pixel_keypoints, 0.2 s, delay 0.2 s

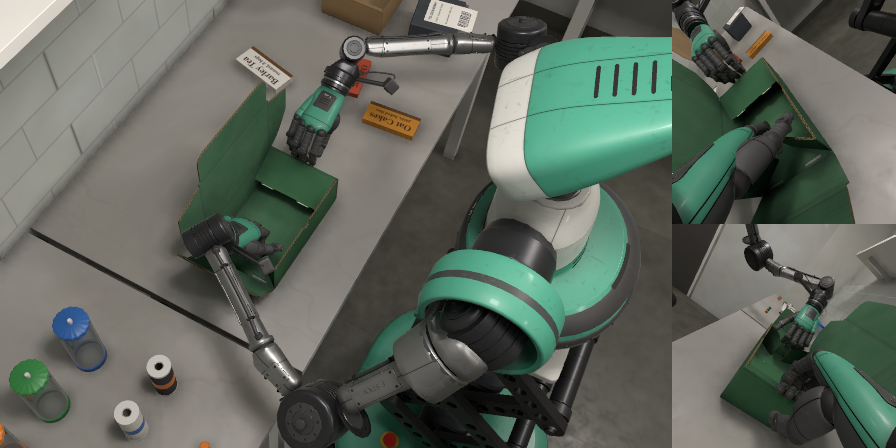R -44 -138 1528, -23 74 63, -43 50 -75, 22, tips 15 27 124, 21 64 124, 4 64 124, -12 67 121, -27 69 109. L -178 76 1419, -17 61 78, -45 65 -61, 0, tips 64 -96 80, 23 -81 105, 4 -84 111, -14 -79 106, -32 -69 91. Base. Camera 1321, 6 -52 -85

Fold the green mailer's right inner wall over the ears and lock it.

R489323504480391504470406501t500500500i501507503m500505502r500502500l500501500 L408501503400564502406553502t500500500i500501499r501501499l500500500 B500501501
